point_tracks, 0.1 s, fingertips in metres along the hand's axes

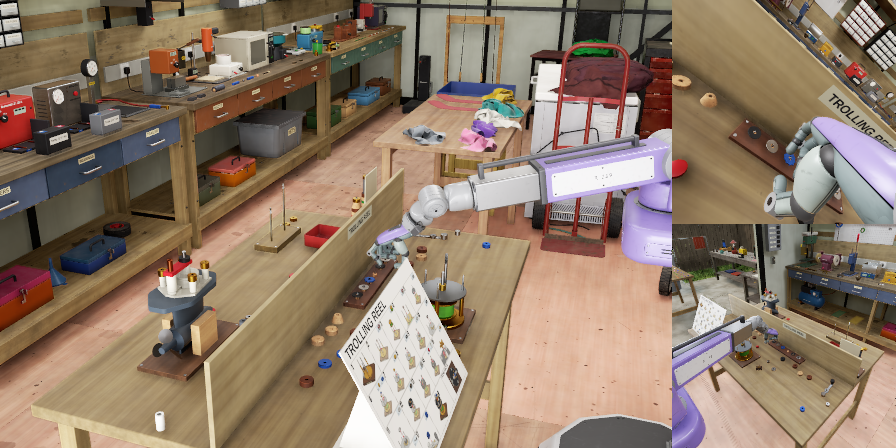R 141 119 1962, 0 94 35, -92 -13 37, 14, tips 16 24 104, 17 71 104, 6 35 85, -8 31 77, -18 32 69. Base. Camera 907, 0 -93 -36
0: (388.4, 225.7, 1.919)
1: (393.5, 268.3, 1.955)
2: (381.4, 266.3, 1.968)
3 thumb: (0.016, 0.024, 0.104)
4 index: (0.017, 0.071, 0.104)
5 middle: (0.006, 0.035, 0.085)
6 ring: (-0.008, 0.031, 0.077)
7 little: (-0.018, 0.032, 0.069)
base: (0.000, 0.000, 0.000)

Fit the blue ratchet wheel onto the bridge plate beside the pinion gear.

0: (382.2, 226.2, 1.950)
1: (387.2, 268.6, 1.983)
2: (375.3, 265.4, 2.002)
3 thumb: (0.016, 0.022, 0.104)
4 index: (0.017, 0.073, 0.105)
5 middle: (0.006, 0.037, 0.086)
6 ring: (-0.008, 0.032, 0.078)
7 little: (-0.018, 0.032, 0.071)
